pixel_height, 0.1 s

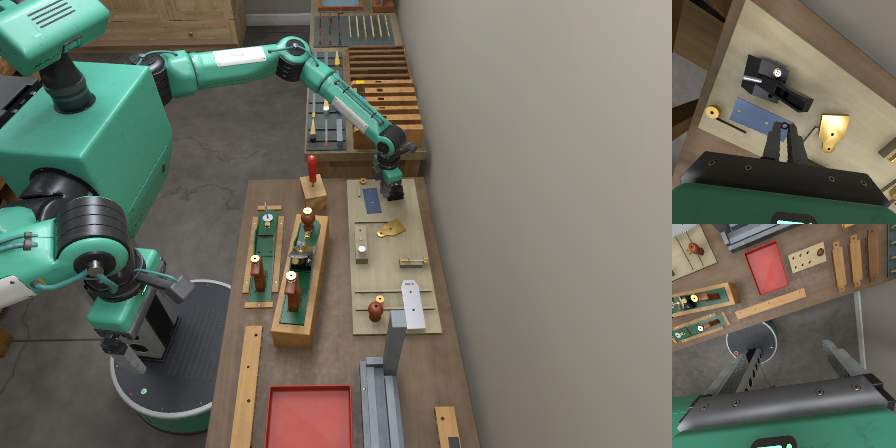R -274 593 316, 0 100 0, -12 0 -99, 110. L 148 1034 1031, -1 100 -1, 37 0 -93, 10. Base. Camera 1116, -1 76 65, 100 1 0

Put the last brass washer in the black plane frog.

R152326523 L386185075500519499497 B500500500
